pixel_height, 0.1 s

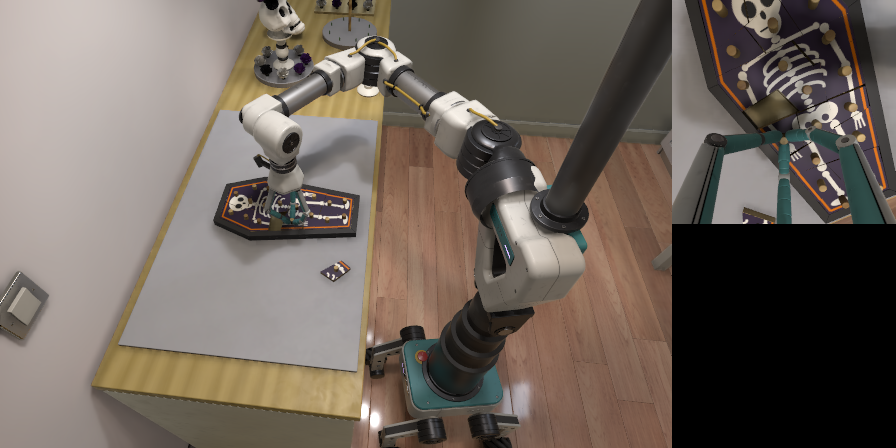R -121 876 666, 0 100 0, 91 0 42, 5, tips 0 -9 198, 8 4 198, -8 5 198. Base. Camera 920, 0 80 60, 100 1 0

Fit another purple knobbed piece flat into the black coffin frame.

R291219044500500500518t500516494i479487490m522486489
